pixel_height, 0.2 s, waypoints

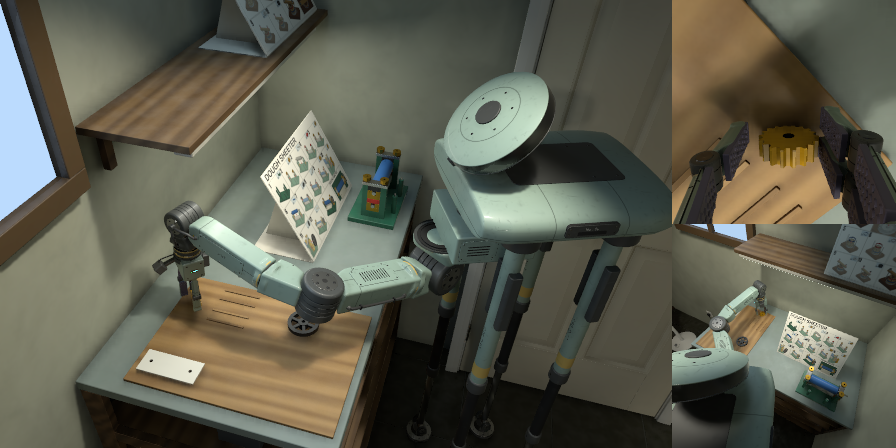R -338 1037 1031, -4 100 -2, -49 0 87, 57. Base. Camera 1082, 2 61 79, 100 -3 0

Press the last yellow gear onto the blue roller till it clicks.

R192295045500500500500 B500500500
